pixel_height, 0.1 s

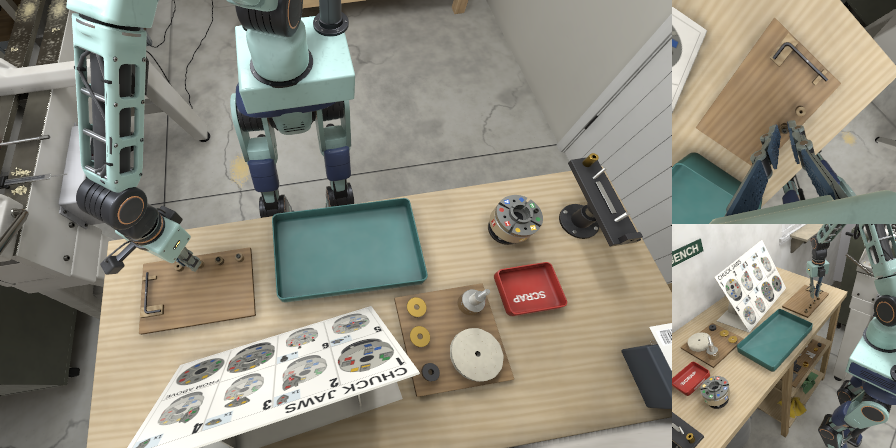R -335 739 248, -1 100 1, -90 -1 43, 17. Base. Camera 809, -2 91 41, 100 2 0

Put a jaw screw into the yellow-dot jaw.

R188260065500500500500 B500500500
